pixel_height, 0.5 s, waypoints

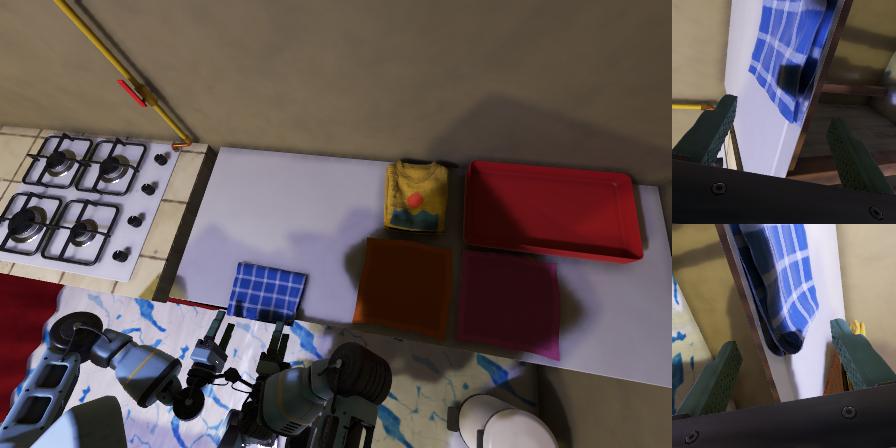R -242 874 20, 13 35 93, 6 -94 34, 75. L -409 875 50, 15 35 92, -6 94 -34, 75. Base. Camera 898, -10 93 35, 99 11 0

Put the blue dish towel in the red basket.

R285323012517500498500 L229313010516500498500 B500500500
